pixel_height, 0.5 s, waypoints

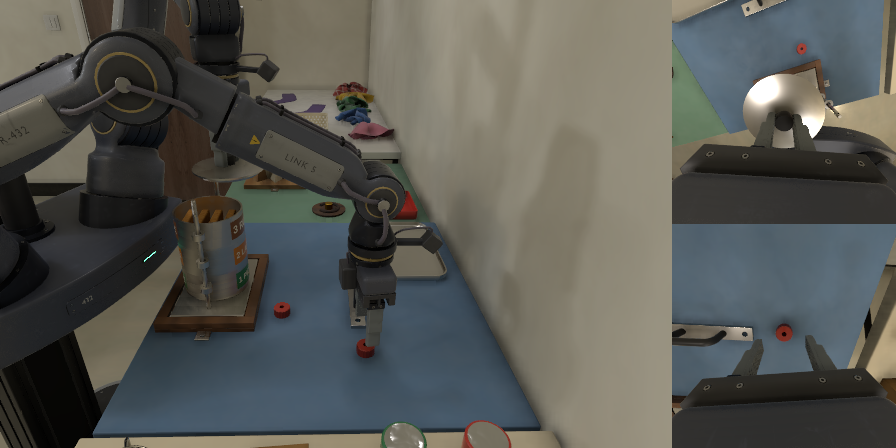R 54 441 531, 0 100 0, 17 0 -99, 61. L -184 229 706, 0 100 1, -35 1 -94, 24. Base. Camera 502, 1 45 89, 100 -1 0

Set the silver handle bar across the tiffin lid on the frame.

R366322061500500500500 L222183230499500500476 B500500500
